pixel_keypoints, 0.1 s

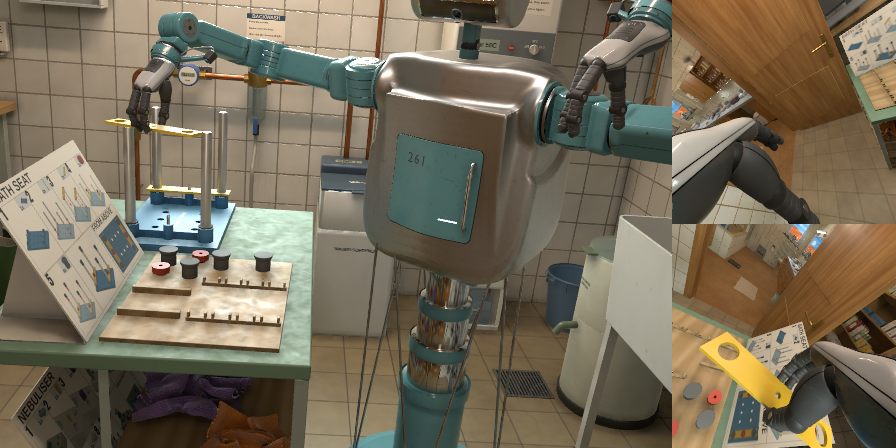R -389 -211 1399, -9 94 32, -43 26 -87, 38, tips 15 19 124, 21 72 126, 4 73 125. L 348 -136 889, -8 94 32, 81 -13 57, 96, tips 15 12 123, 21 -106 124, 4 -106 125. Base. Camera 610, 8 -94 -33

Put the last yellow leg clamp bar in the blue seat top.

R323253532329335528319339536t501507499i500496499m500498500 L775211500
